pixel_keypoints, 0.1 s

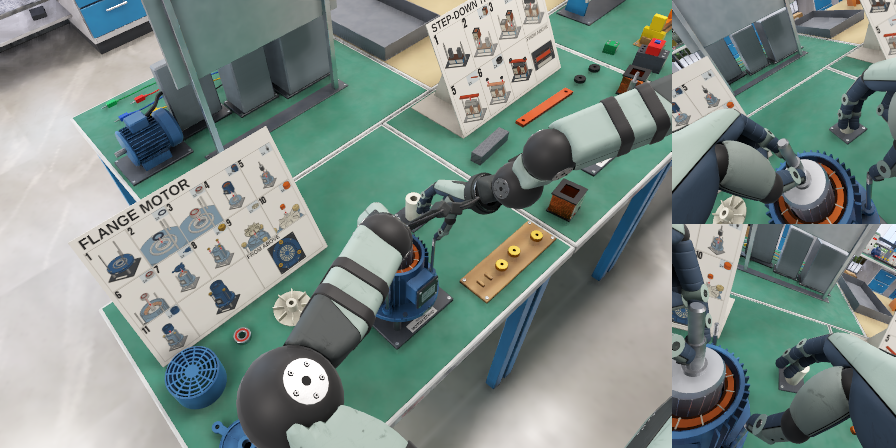R 171 -4 900, -31 69 65, -28 -72 63, 51, tips 12 8 104, 20 72 105, 5 71 105, -8 34 55. L 104 14 858, 47 34 81, 55 61 -57, 1, tips 11 -30 104, 13 -50 106, 6 -38 53, -9 -36 47. Base. Camera 902, -10 -63 -77

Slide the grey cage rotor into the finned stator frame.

R649413511628506518612472509t500506500i500495500m500495500r500500500 L530476504562517506556509502t508468482i508535478m500500500r500500500 B500500500
